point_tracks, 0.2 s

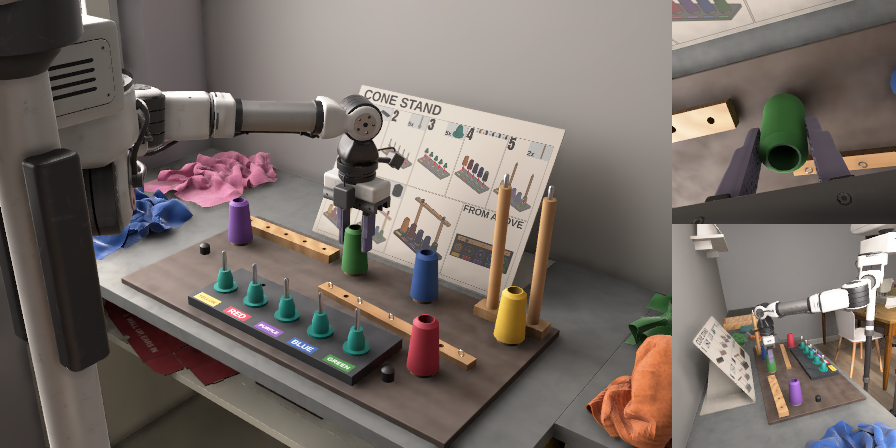R 34 29 1360, -1 90 43, 77 28 -57, 40. Base. Camera 687, 1 -90 -43
0: (356.1, 176.0, 1.309)
1: (341.2, 234.4, 1.377)
2: (367.8, 244.4, 1.343)
base: (0.000, 0.000, 0.000)

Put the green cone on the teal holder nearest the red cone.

0: (356.7, 170.7, 1.279)
1: (342.4, 231.1, 1.346)
2: (367.9, 240.6, 1.314)
